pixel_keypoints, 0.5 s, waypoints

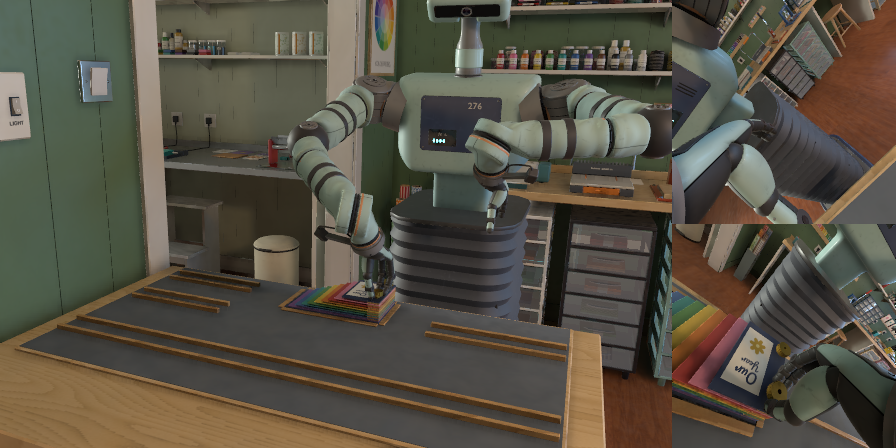R 81 133 1186, -2 97 24, 65 -17 74, 19, tips 13 23 104, 20 55 105, 5 54 105. L 316 1 1189, -5 96 28, -38 24 -89, 81, tips 13 25 94, 18 -104 95, 3 -104 96. Base. Camera 1267, 2 -97 -24

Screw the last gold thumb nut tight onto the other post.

R542512500535599507544597493t500508498i499497499m500495498 L664411500t500500500i500500500m500500500 B500500500
